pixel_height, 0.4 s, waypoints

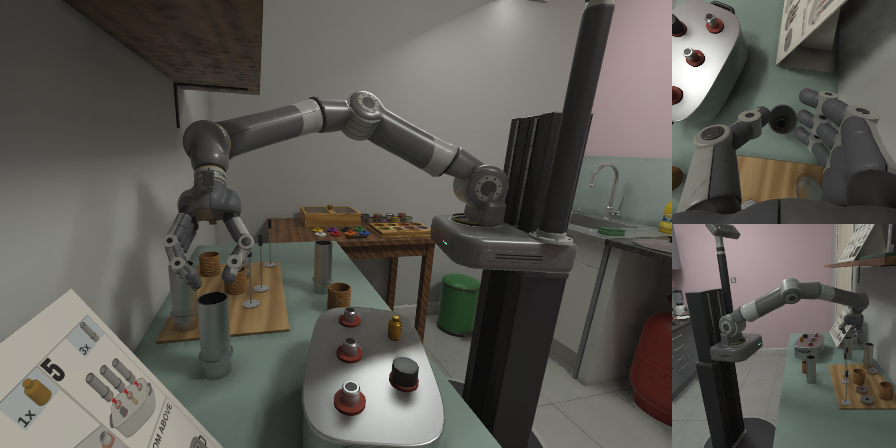R -212 222 512, 19 79 -59, -95 0 -30, 35, tips 0 -30 176, 30 28 178, 0 28 178, -30 27 178. Base. Camera 419, 1 24 97, 100 -4 0

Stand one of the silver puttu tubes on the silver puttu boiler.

R210276189500500500518t500489500i500512500m500511500r500512500
